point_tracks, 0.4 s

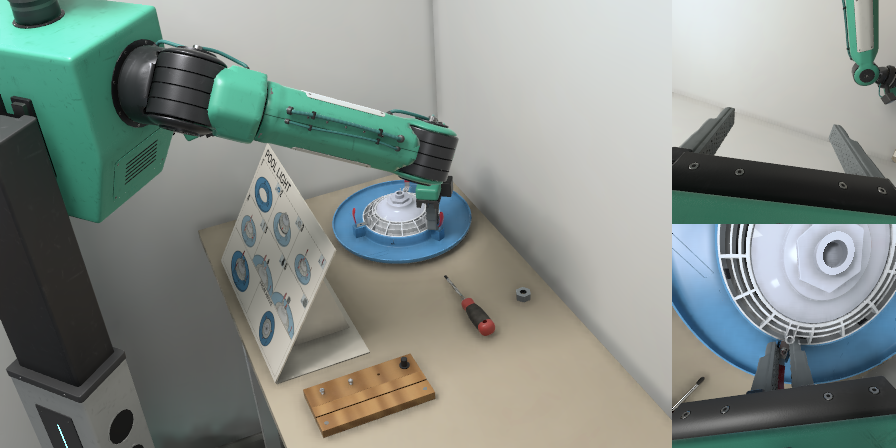R 214 -6 1971, 11 81 58, 25 -58 77, 13. L -213 -264 1788, 92 -37 -10, 36 75 55, 110. Base. Camera 1202, -10 -81 -58
0: (429.7, 174.6, 1.901)
1: (430.9, 224.8, 1.958)
2: (433.4, 216.0, 1.984)
10: (174.4, 114.3, 1.800)
11: (242.4, 117.5, 1.824)
12: (214.3, 63.6, 1.752)
base: (0.000, 0.000, 0.000)

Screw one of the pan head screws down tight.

0: (430.3, 173.6, 1.904)
1: (428.8, 222.5, 1.965)
2: (436.7, 216.6, 1.979)
10: (174.4, 114.3, 1.800)
11: (242.3, 117.5, 1.824)
12: (214.3, 63.6, 1.752)
